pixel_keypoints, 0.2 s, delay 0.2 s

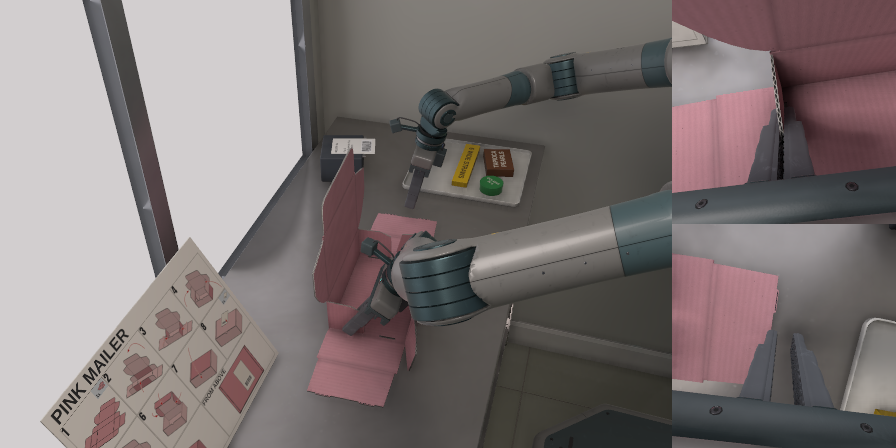R 184 -59 1710, -16 76 63, 28 -58 77, 17. L 30 207 1416, -49 58 65, 29 -59 75, 2. Base. Camera 1051, -4 -79 -61

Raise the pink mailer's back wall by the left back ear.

R585405503572469506574461501 L542613508514655506512664510 B500500500
